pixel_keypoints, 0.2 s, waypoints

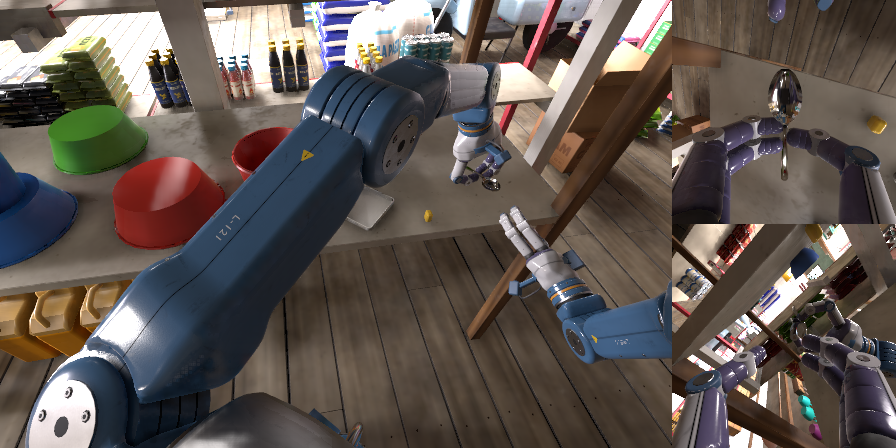R 361 -7 651, -20 -77 61, -76 -28 -59, 39, tips 0 -29 145, 12 27 146, -12 27 146. L 314 -101 717, 37 54 75, -86 50 7, 2, tips 0 11 129, 12 -8 130, -12 -8 131. Camera 1289, -1 -67 -75

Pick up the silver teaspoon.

R715570501687499503672486498t500500500i500500500m500500500 L645368495650430490654422495t500498499i500501500m500502499
